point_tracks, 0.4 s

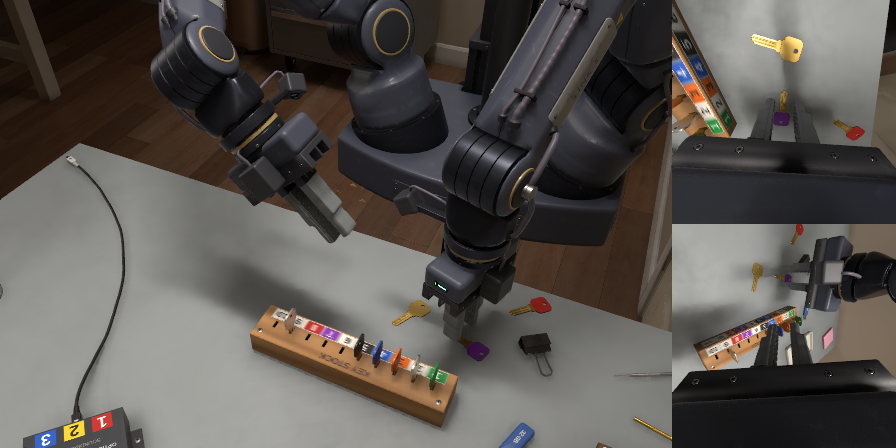R 0 3 673, 64 73 23, 62 -32 -71, 14. L 150 117 734, 2 75 67, 70 -48 52, 22. Camera 609, -1 -74 -67
0: (262.3, 142.7, 0.645)
1: (325.9, 230.4, 0.686)
2: (345.3, 220.6, 0.661)
10: (473.3, 248.7, 0.654)
11: (470.1, 310.8, 0.745)
12: (449.3, 330.6, 0.723)

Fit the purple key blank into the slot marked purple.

0: (262.2, 142.6, 0.645)
1: (325.8, 230.4, 0.686)
2: (345.2, 220.5, 0.661)
10: (472.1, 255.3, 0.659)
11: (469.2, 316.1, 0.750)
12: (448.5, 336.0, 0.728)
